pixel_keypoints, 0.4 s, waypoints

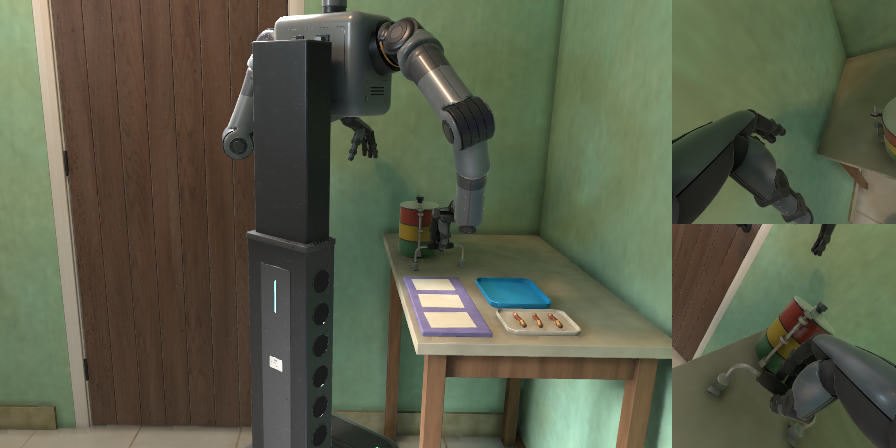R 299 57 1663, -5 89 45, -22 -45 86, 19, tips 17 28 124, 25 64 125, 6 64 125, -14 64 121. L 87 -226 1893, -2 97 24, -63 17 -76, 96, tips 17 13 122, 29 -106 123, 6 -107 125, -18 -107 121. Base. Camera 1343, 2 -97 -24

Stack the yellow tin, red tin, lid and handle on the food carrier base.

R607472500603530504600525495t501511497i499493498m500496499r500494500 L526342500514399500535394500 B500500500
